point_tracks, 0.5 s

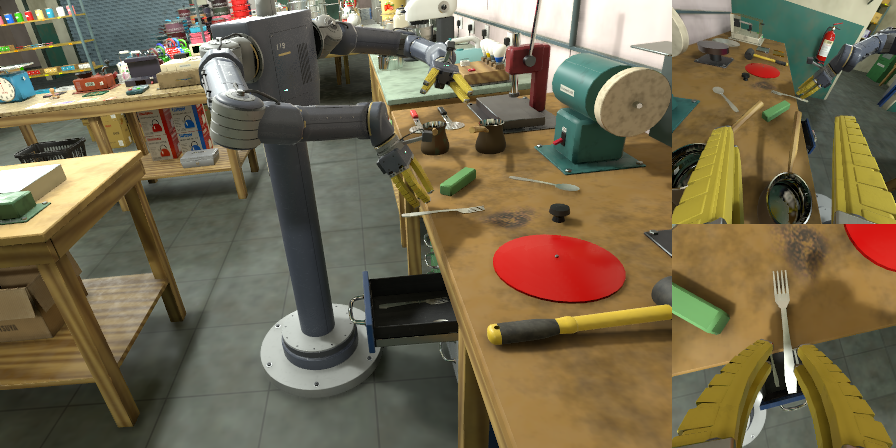R 224 -66 1174, 58 78 24, -32 49 -81, 30. L 347 -410 1444, -8 72 -69, -98 -19 -8, 110. Camera 885, -12 -88 -46
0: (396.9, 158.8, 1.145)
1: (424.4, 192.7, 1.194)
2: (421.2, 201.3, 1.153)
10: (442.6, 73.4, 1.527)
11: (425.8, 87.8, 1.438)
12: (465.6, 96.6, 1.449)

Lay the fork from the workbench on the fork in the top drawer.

0: (398.2, 156.4, 1.123)
1: (411.8, 194.9, 1.193)
2: (411.9, 203.2, 1.151)
10: (442.7, 73.4, 1.527)
11: (425.8, 87.9, 1.438)
12: (465.7, 96.6, 1.449)
